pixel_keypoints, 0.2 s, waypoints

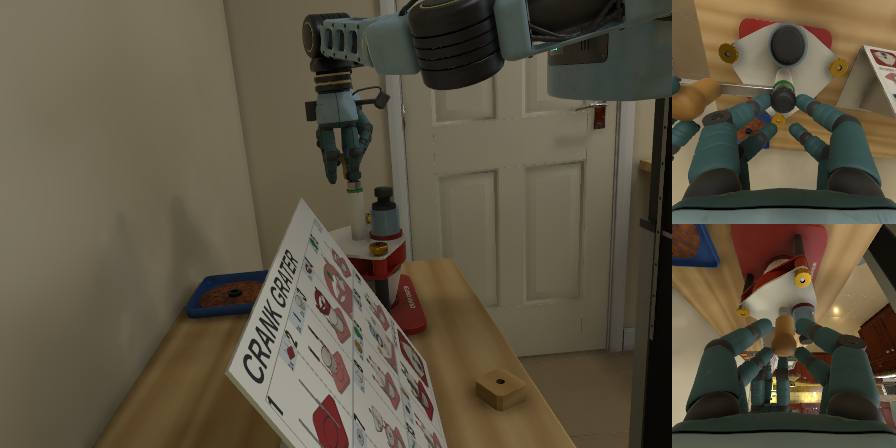R 21 -132 980, 13 95 -28, 99 -12 4, 23, tips 18 -20 131, 19 20 131, -19 20 131, -19 -20 131. L 10 -88 881, 10 96 27, 11 26 -96, 23, tips 18 19 131, 19 -20 131, -19 -15 131, -19 14 131. Base. Camera 414, -10 -96 -27

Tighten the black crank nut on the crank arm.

R502312501497398500522393500t500500500i500500500m500499500r500502500 L498315500505424510504420491t500486495i500521492m500515493r500484493 B500500500
